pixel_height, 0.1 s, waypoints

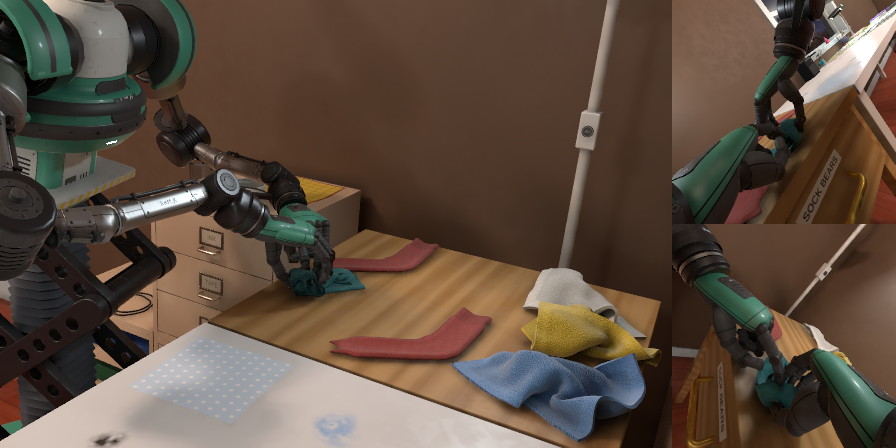R -26 466 1065, 25 96 10, 89 -27 37, 31, tips 16 27 123, 21 73 125, 4 75 124, -13 73 122, -27 75 109. L -28 490 1139, 19 86 -47, -32 50 80, 0, tips 33 -78 94, 29 -110 121, 6 -41 64, -10 -37 59, -22 -37 55. Base. Camera 670, 2 33 94, 100 -7 0

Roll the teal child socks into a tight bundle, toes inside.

R303275206499500502499t500501500i500499500m500496500r500496500l500496500 L301272180500500501500t500500500i500500500m500500500r500500501l501500500 B501500500
